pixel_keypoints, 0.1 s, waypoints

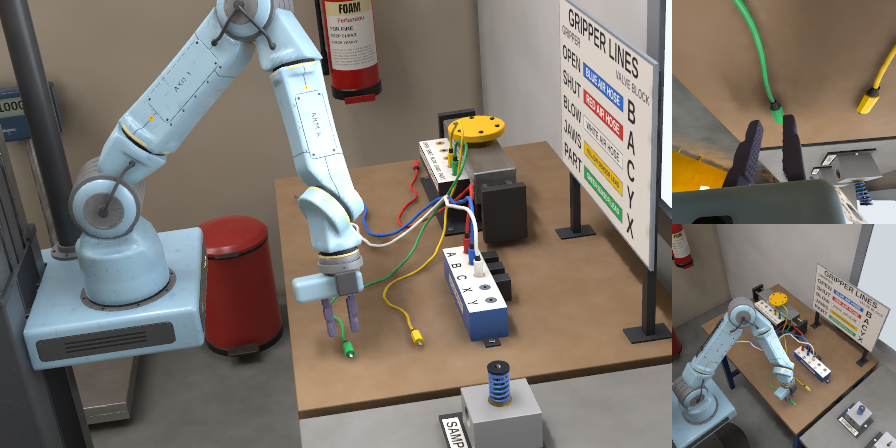R 22 158 1591, 16 97 19, 97 -18 14, 24. Camera 870, -11 -90 -43

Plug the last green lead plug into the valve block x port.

R504558499502671500529663500
